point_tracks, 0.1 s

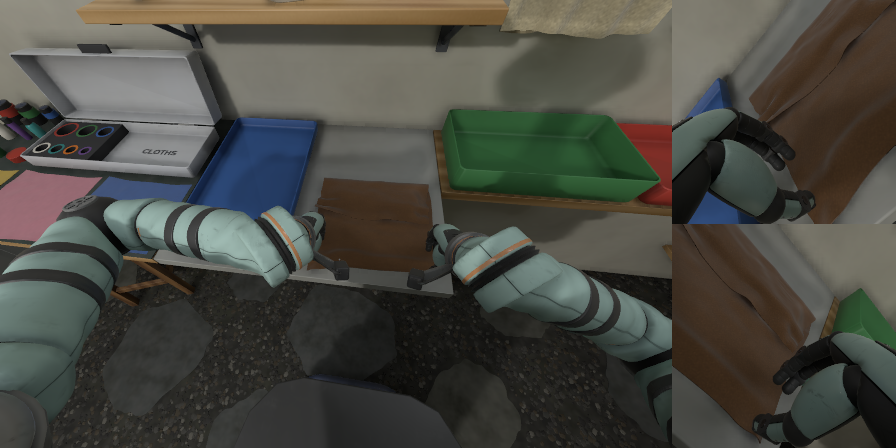R 180 63 451, 4 55 83, 14 -83 54, 31, tips 13 18 105, 17 61 105, 4 62 106. L -38 43 475, 4 55 83, -14 83 -54, 31, tips 13 -18 104, 18 -61 105, 3 -61 105. Base. Head 9 41. Camera 455, -4 -55 -83
0: (455.8, 220.9, 0.351)
1: (433.0, 269.7, 0.438)
2: (430.8, 244.9, 0.465)
3: (0.013, 0.018, 0.105)
4: (0.017, 0.061, 0.105)
5: (0.004, 0.062, 0.106)
10: (307.7, 207.9, 0.375)
11: (313.4, 256.6, 0.462)
12: (318.1, 233.7, 0.489)
13: (0.013, -0.018, 0.104)
14: (0.018, -0.061, 0.105)
15: (0.003, -0.061, 0.105)
base: (0.000, 0.000, 0.000)
head: (0.149, 0.719)

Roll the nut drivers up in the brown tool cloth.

0: (453.8, 222.2, 0.358)
1: (432.0, 270.2, 0.444)
2: (429.4, 245.5, 0.472)
4: (0.017, 0.062, 0.106)
10: (308.0, 213.4, 0.378)
11: (313.9, 260.4, 0.465)
12: (318.0, 237.3, 0.492)
head: (0.147, 0.720)
